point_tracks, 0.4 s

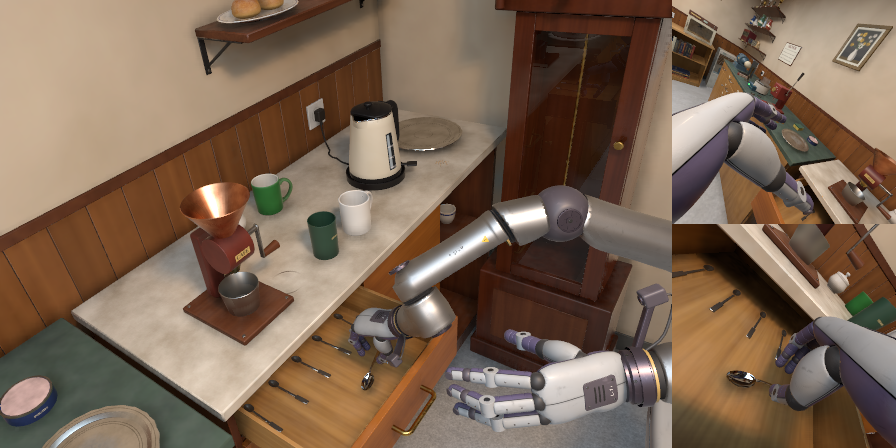R 77 280 1145, 6 72 70, -80 -39 47, 26, tips 16 30 137, 24 73 138, 6 72 138, -11 31 88. L 191 170 666, -65 -4 76, 73 -31 61, 106, tips 17 12 136, 28 -115 137, 5 -116 138, -18 -116 134. Camera 1659, -11 -82 -56
0: (369.9, 319.8, 1.062)
1: (379.5, 357.7, 1.134)
2: (362.1, 347.2, 1.156)
3: (0.016, 0.030, 0.137)
4: (0.024, 0.073, 0.138)
5: (0.006, 0.072, 0.138)
6: (-0.011, 0.031, 0.088)
10: (582.8, 384.4, 0.575)
11: (512.8, 336.3, 0.704)
12: (457.6, 382.9, 0.627)
13: (0.017, 0.012, 0.136)
14: (0.028, -0.115, 0.137)
15: (0.005, -0.116, 0.138)
16: (-0.018, -0.116, 0.134)

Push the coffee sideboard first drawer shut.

0: (385.1, 299.2, 0.999)
1: (385.1, 337.1, 1.082)
2: (369.1, 322.3, 1.101)
5: (0.005, 0.072, 0.137)
10: (583.0, 384.5, 0.575)
11: (512.9, 336.4, 0.704)
12: (457.7, 383.0, 0.627)
